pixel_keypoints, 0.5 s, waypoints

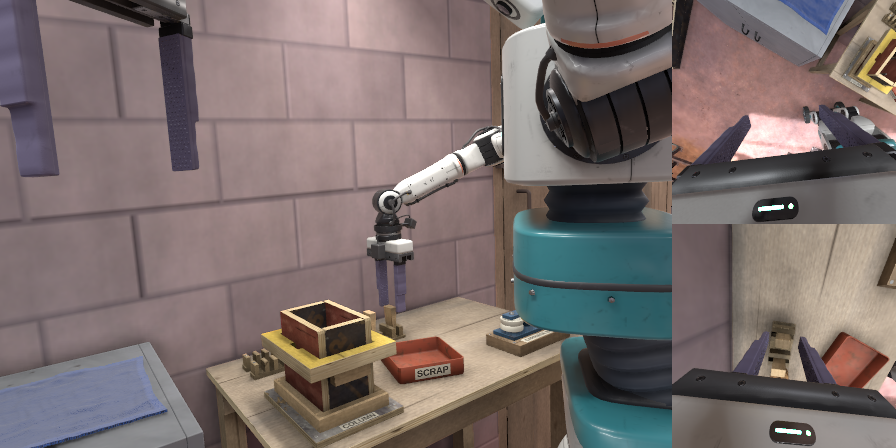R 141 201 1137, 7 99 12, 53 7 -85, 55. L -167 -52 355, 6 99 12, 37 -14 92, 128. Base. Camera 431, -6 -99 -12

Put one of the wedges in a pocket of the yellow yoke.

R553558502546623502564632502 L270162500 B500500500
